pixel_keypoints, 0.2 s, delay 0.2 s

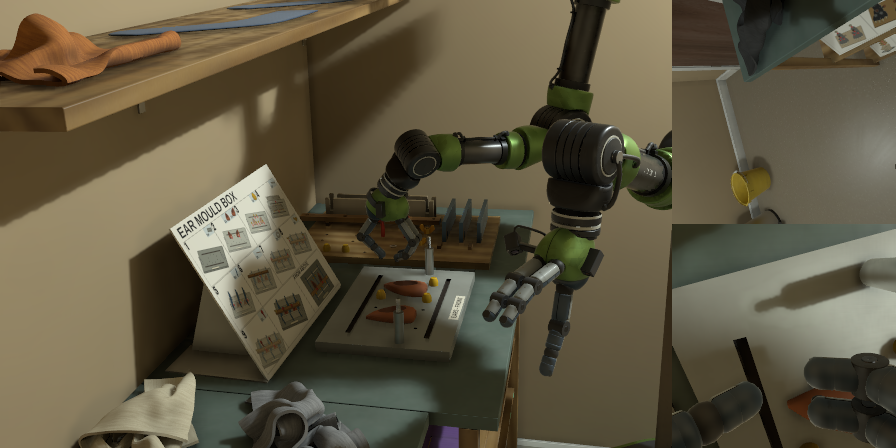R 114 72 1749, 8 95 29, 91 5 -42, 22, tips 0 -20 130, 12 19 131, -12 19 131. L 225 137 1002, -48 84 -25, 53 51 68, 126, tips 0 75 145, 12 -74 147, -12 -74 147. Base. Camera 690, -5 -95 -31

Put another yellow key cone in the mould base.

R526449554521525556536530551t500500499i500500500m500500500 L729543500 B500500500
